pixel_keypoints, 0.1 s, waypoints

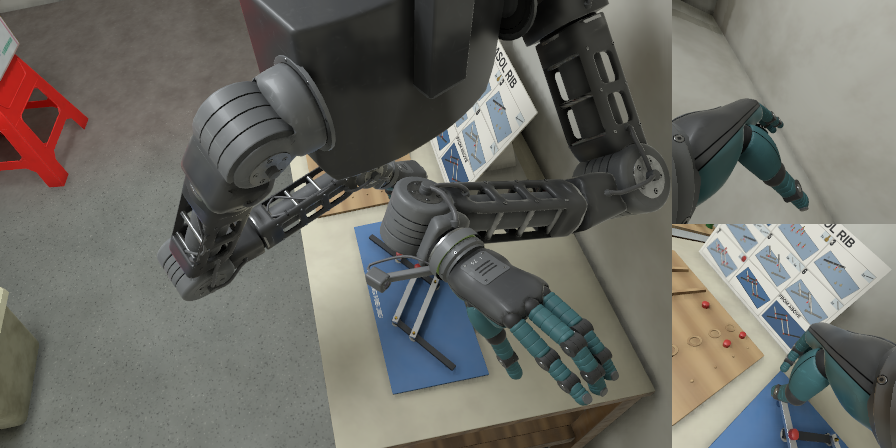R 153 -62 1197, 11 56 82, 86 -47 20, 13, tips 15 27 125, 15 66 125, 6 44 74, -10 40 66. L 207 152 531, 53 85 1, -21 12 97, 96, tips 15 12 123, 21 -106 124, 4 -106 125, -13 -107 122. Base. Camera 1048, -11 -56 -82

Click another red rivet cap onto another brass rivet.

R561378526554438523568425526t500500500i500500500m500500499r500500500 L643574498675714499746743499 B500500500
